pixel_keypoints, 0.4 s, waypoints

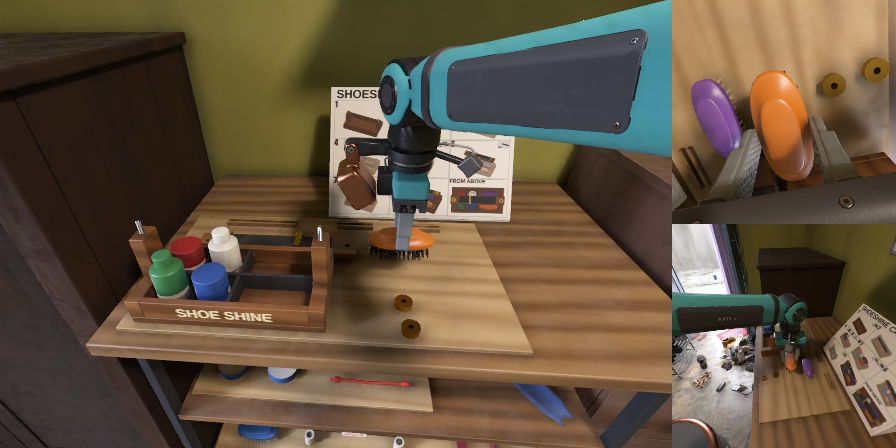R 109 15 571, 1 83 56, -8 56 -83, 44. Camera 1245, -1 -83 -55

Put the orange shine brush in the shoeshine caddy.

R558300354551417370551441374
